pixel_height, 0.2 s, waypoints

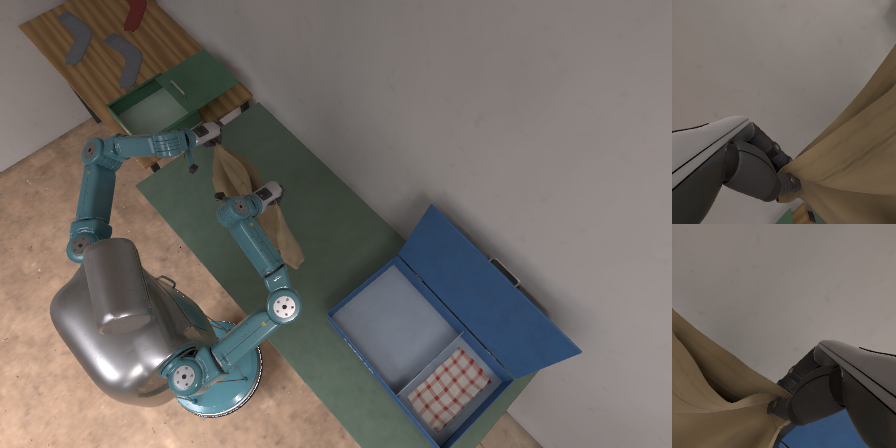R -133 1244 632, 15 97 21, 70 -26 67, 0, tips 15 37 125, 21 51 126, 8 50 125. L -336 1243 840, 4 95 32, -70 26 -67, 0, tips 15 -38 125, 22 -49 125, 4 -46 125. Base. Camera 1827, 4 91 41, 100 -4 0

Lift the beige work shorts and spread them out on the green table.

R274199583t505534484i498477489m497490494 L215140584t504466483i496521489m501511494 B500500500
